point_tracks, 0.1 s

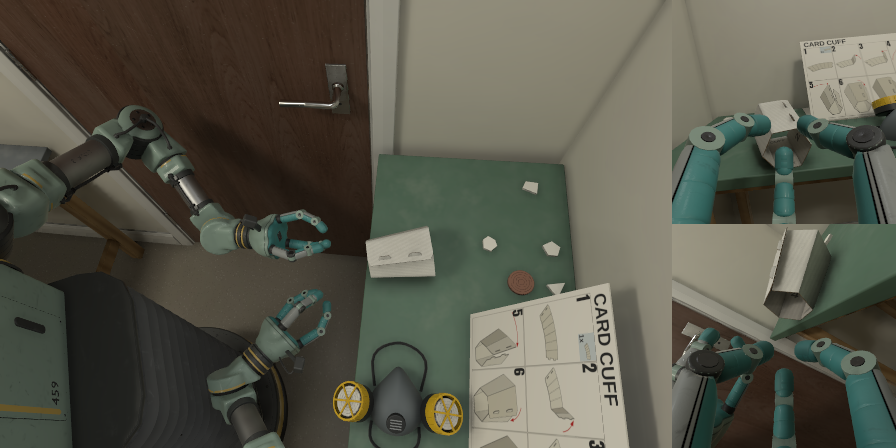R -36 155 922, 70 -67 24, 9 42 90, 22, tips 0 -19 146, 17 10 146, -16 10 146. L -32 32 902, 94 5 -34, -29 63 -72, 28, tips 0 22 147, 19 -11 147, -19 -11 147. Base. Camera 927, -9 -42 -90
0: (274.2, 341.3, 0.893)
1: (315.9, 295.7, 0.903)
2: (318.5, 301.2, 0.941)
3: (0.000, -0.019, 0.146)
4: (0.017, 0.010, 0.146)
5: (-0.016, 0.010, 0.146)
10: (266.0, 235.3, 0.942)
11: (315.3, 247.0, 0.884)
12: (322.9, 231.3, 0.919)
13: (0.000, 0.022, 0.147)
14: (0.019, -0.011, 0.147)
15: (-0.019, -0.011, 0.147)
base: (0.000, 0.000, 0.000)

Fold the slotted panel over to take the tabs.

done
